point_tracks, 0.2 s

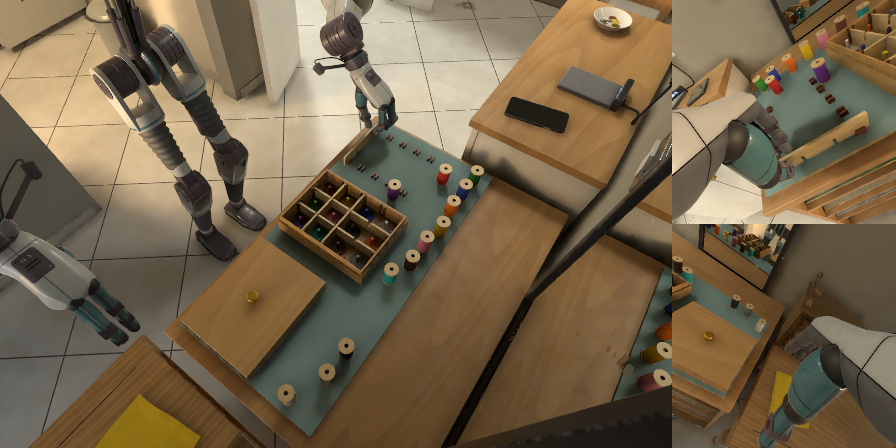R -390 129 684, 1 52 85, 79 51 -32, 119, tips 21 -14 152, 30 130 154, 6 130 155. L 106 -278 1162, 6 55 83, -80 -48 37, 12, tips 22 -42 153, 29 -74 154, 6 -74 154. Camera 899, -1 -52 -85
0: (56.0, 270.7, 0.581)
1: (73.7, 278.0, 0.706)
2: (125.1, 326.6, 0.661)
3: (0.021, -0.014, 0.152)
4: (0.030, 0.130, 0.154)
5: (0.006, 0.130, 0.155)
10: (373.6, 88.8, 1.062)
11: (368.1, 121.7, 1.168)
12: (377.5, 126.2, 1.156)
13: (0.022, -0.042, 0.153)
14: (0.029, -0.074, 0.154)
15: (0.006, -0.074, 0.154)

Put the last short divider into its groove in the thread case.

0: (55.7, 270.5, 0.581)
1: (73.5, 277.9, 0.706)
2: (124.9, 326.4, 0.661)
3: (0.021, -0.013, 0.152)
10: (373.4, 90.6, 1.067)
11: (368.1, 123.3, 1.172)
12: (377.4, 127.7, 1.161)
13: (0.022, -0.042, 0.154)
15: (0.006, -0.073, 0.154)
